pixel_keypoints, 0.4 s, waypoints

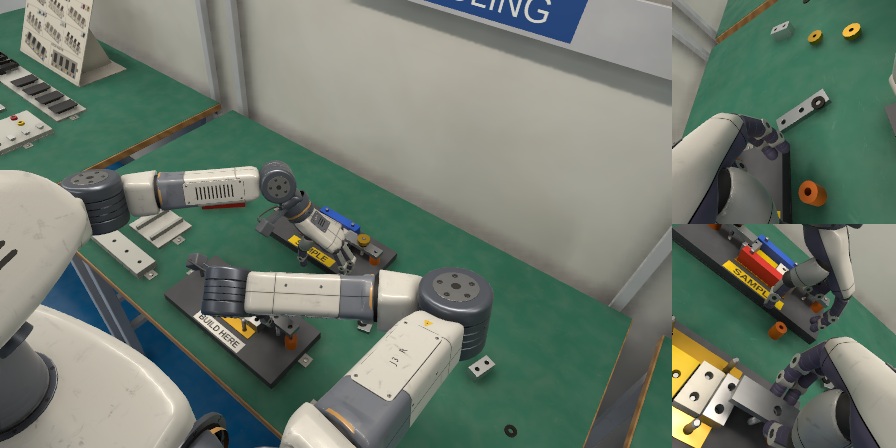R -113 174 873, -4 70 71, 63 -53 57, 20, tips 15 29 124, 23 64 125, 5 64 125, -10 43 56, -22 42 51. L -28 93 988, -4 71 70, -95 -25 20, 73, tips 15 -3 124, 24 -91 125, 6 -92 125, -10 -40 66, -21 -39 59. Base. Camera 832, 4 -71 -70

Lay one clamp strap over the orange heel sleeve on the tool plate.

R438585517436648519445635510t503528489i498486495m500488495r500500500l500500500 L487509508474562503498573511t500482500i500520500m500520500r500500500l499500500 B500501500
